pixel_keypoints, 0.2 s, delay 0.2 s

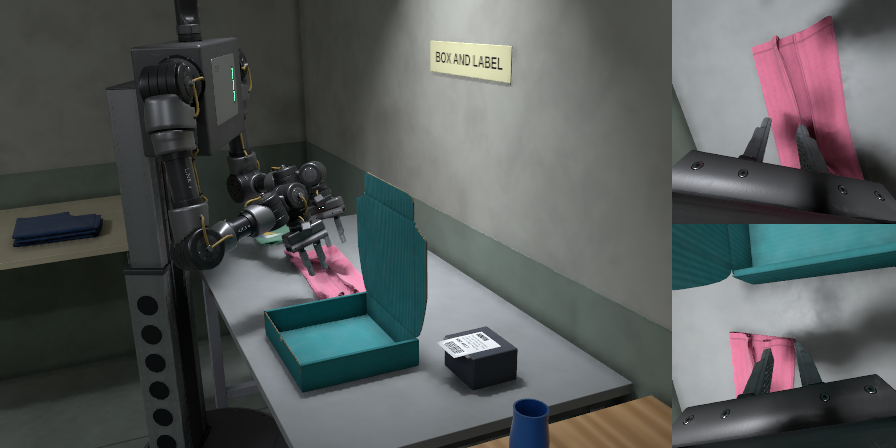R -50 119 1852, 35 91 24, -82 42 -39, 30. L -1 50 2027, 32 94 10, -92 29 28, 35. Base. Camera 781, -4 -95 -30

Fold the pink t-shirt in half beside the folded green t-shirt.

R465507500488558507474573499 L491473488497533492511529489 B500500500
